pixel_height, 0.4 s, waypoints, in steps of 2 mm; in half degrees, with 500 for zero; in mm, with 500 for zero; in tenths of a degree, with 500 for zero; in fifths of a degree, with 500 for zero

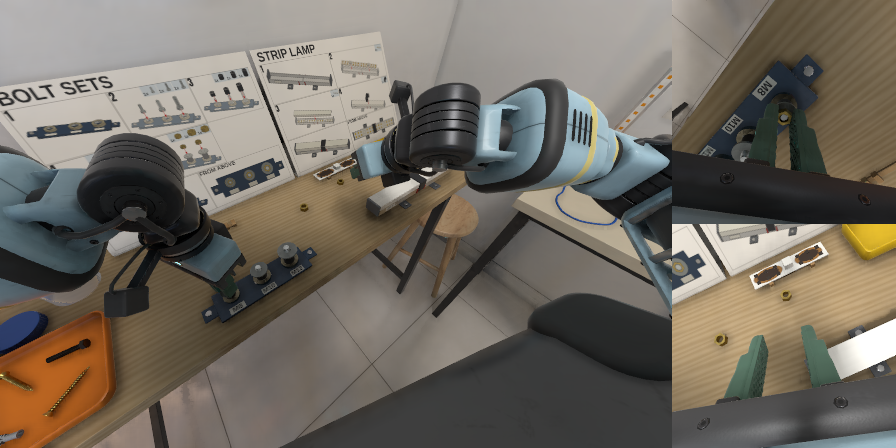R 58 263 383, -30 70 65, 91 1 41, 33. L -182 338 168, 1 100 0, -92 1 39, 13. Base. Head -20 48. Camera 1180, 0 74 67, 100 0 0

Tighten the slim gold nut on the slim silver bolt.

R364169458 L223285421500559500497 B500500500
